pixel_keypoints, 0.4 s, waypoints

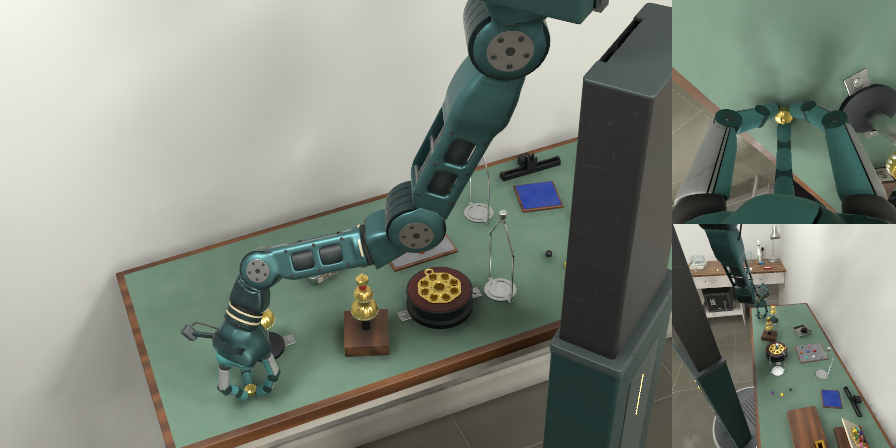R -149 281 1757, 8 75 65, 69 -51 51, 17, tips 0 -17 153, 14 8 154, -15 9 153. Base. Camera 2179, -8 -76 -65

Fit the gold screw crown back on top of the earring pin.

R404667498409744501418733496t500505498i492496496m507496496
